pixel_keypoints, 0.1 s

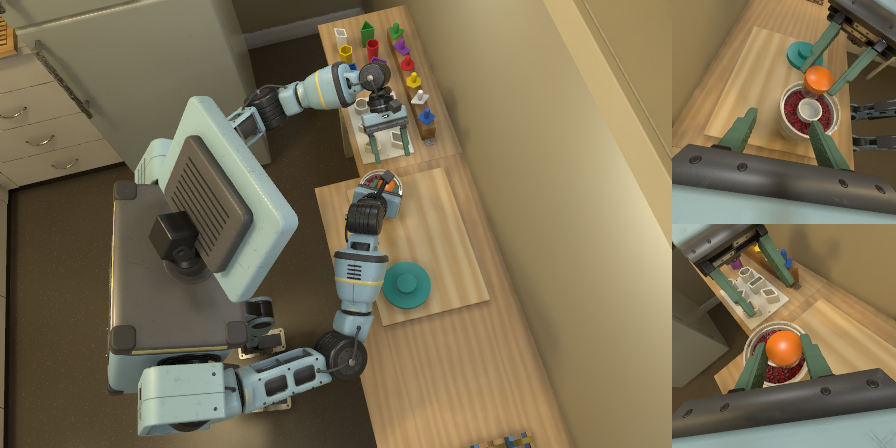R 128 -94 1441, 30 -40 87, 94 26 -20, 43. L 148 -181 1480, 24 93 29, -96 26 -4, 68. Base. Camera 1456, -8 -40 -91

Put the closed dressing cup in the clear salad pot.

R531462512534433510553440511 L545329500 B500500500
